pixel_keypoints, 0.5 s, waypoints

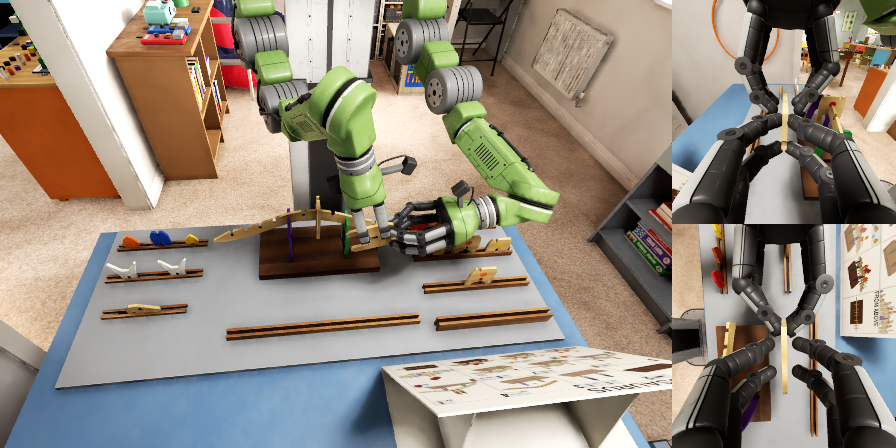R 67 6 648, 23 66 72, 11 71 -69, 18, tips 18 -17 147, 18 17 147, -18 17 147, -18 -17 146. L 112 18 667, -97 24 10, -11 -72 68, 0, tips 18 9 146, 18 -7 146, -18 -7 147, -18 8 147. Base. Camera 698, 4 -68 -74

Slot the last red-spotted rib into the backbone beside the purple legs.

R517407459529475462533494466t500500500i500500500m500501500r500500499 L620490500556505503559521497t500481490i500526484m500529483r500470483 B500500500
